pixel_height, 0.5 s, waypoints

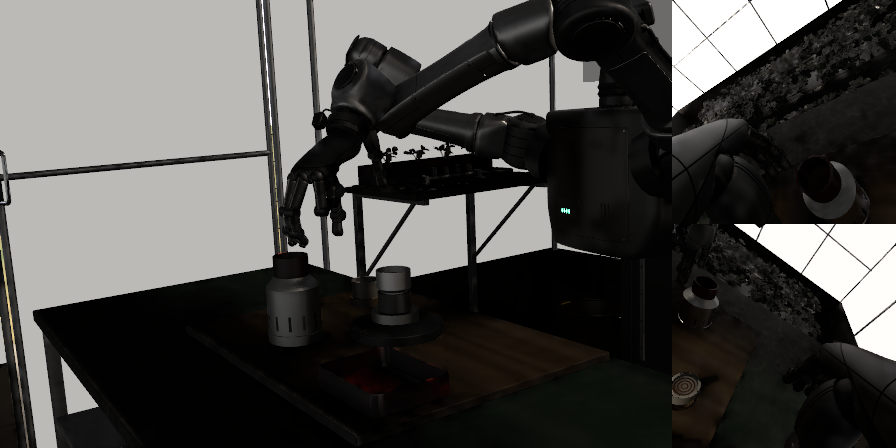R 29 145 1376, 0 100 0, -93 0 -36, 104, tips 9 -10 133, 25 112 135, 7 113 135, -11 113 131. L -39 177 1060, 0 100 -1, 63 1 78, 68, tips 12 -9 134, 26 -93 135, 7 -93 136, -11 -44 67. Camera 351, -1 16 99, 100 6 0

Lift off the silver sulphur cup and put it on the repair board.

R355184206500500500500 L388249139500500499517t499508500i499491500m500492500r500501505
